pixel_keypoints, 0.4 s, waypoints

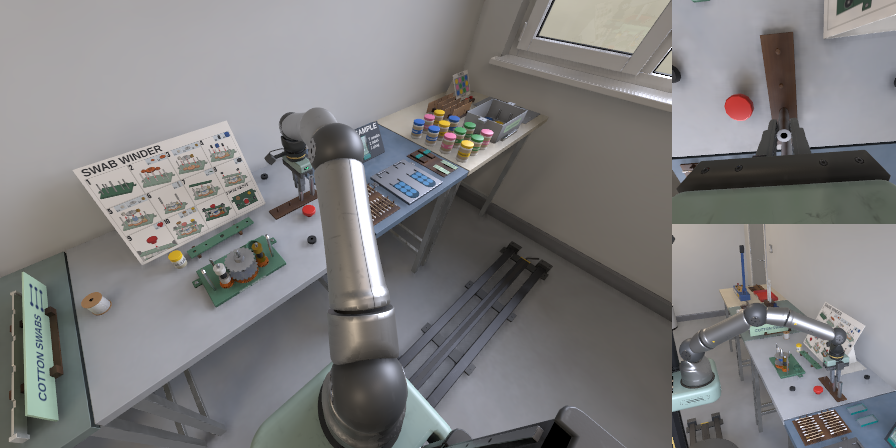R -128 -134 948, 0 68 73, -63 -57 53, 17. Base. Camera 675, 0 -68 -73

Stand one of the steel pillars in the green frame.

R458387470464436476460430470
